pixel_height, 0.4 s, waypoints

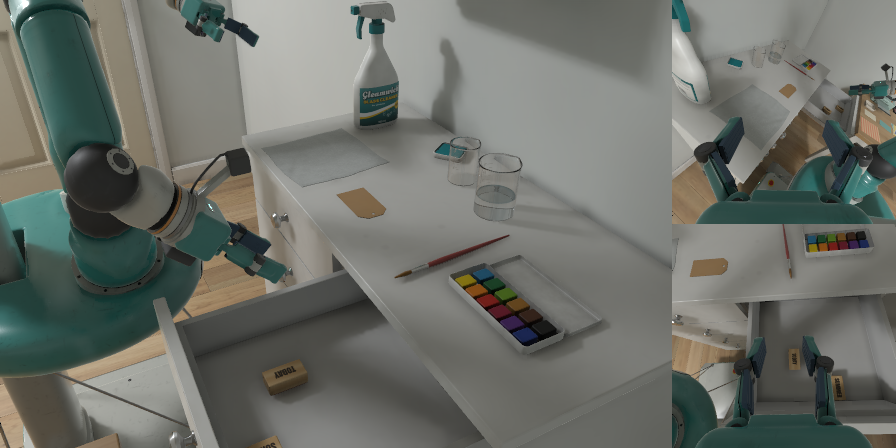R -103 448 612, 63 70 33, 43 3 -90, 48. L -200 318 1168, 71 37 -60, -50 -33 -80, 96. Camera 667, -1 54 84, 100 3 0

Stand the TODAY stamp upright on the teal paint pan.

R270344083491499510501 L238038348
